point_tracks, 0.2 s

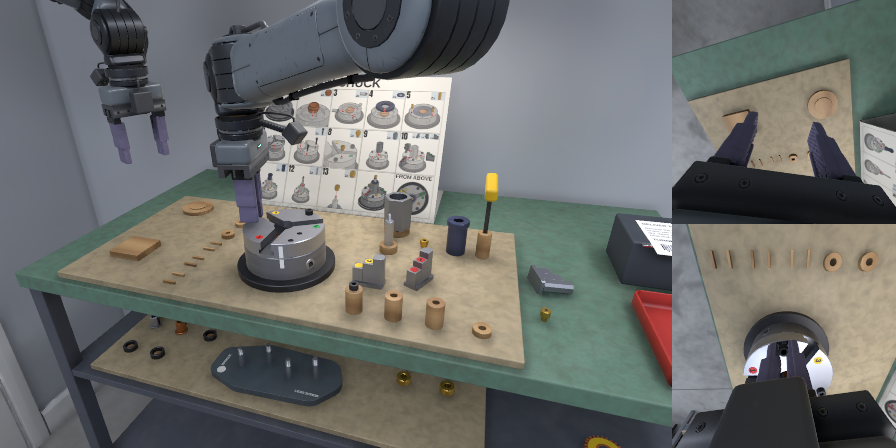R -135 -19 693, 3 90 43, 15 -43 89, 12. L -362 -136 823, 2 90 43, 69 -33 65, 62. Base. Camera 382, -2 -90 -43
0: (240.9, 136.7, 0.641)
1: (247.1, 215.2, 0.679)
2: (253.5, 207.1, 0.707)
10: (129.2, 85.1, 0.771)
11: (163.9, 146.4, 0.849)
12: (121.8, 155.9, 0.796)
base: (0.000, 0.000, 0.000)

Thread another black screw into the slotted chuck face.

0: (239.6, 137.3, 0.642)
1: (243.8, 213.8, 0.686)
2: (253.1, 209.6, 0.701)
10: (128.9, 84.8, 0.771)
11: (163.7, 146.1, 0.850)
12: (121.5, 155.6, 0.797)
